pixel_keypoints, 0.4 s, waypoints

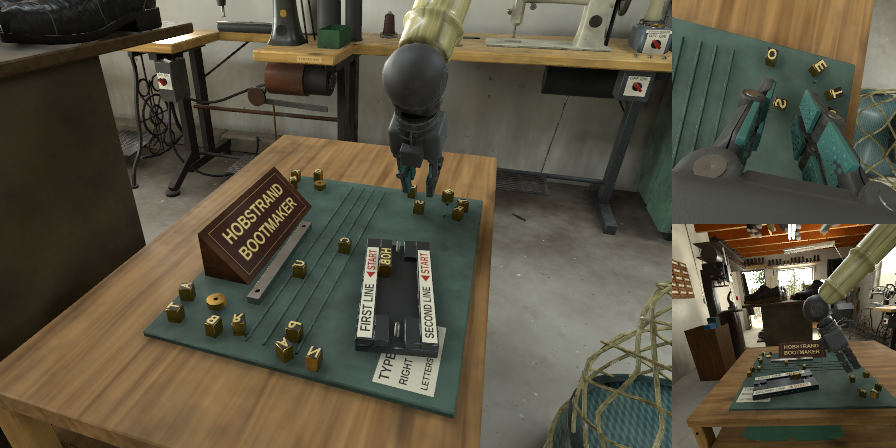R 150 -81 820, 19 51 84, 93 19 -32, 29. Base. Camera 432, 0 -86 -50

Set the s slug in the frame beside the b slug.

R580370529571433526598440525 B500500500
